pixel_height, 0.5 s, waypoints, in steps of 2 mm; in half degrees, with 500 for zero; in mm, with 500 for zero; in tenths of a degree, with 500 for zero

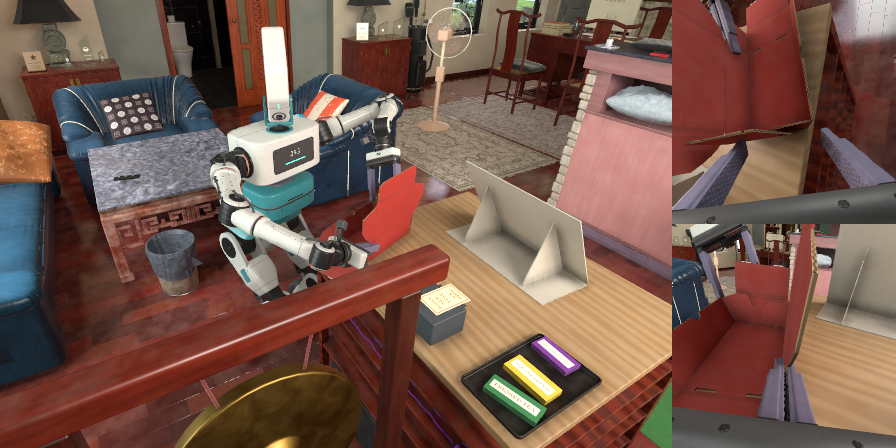R 121 770 1100, 61 37 70, 75 3 -66, 2. L 178 731 1365, 4 81 -58, -69 44 57, 104. Base. Camera 1680, 0 53 85, 100 0 0

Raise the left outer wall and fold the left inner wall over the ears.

R373246453499500501498 L380198473509475489500 B500500500
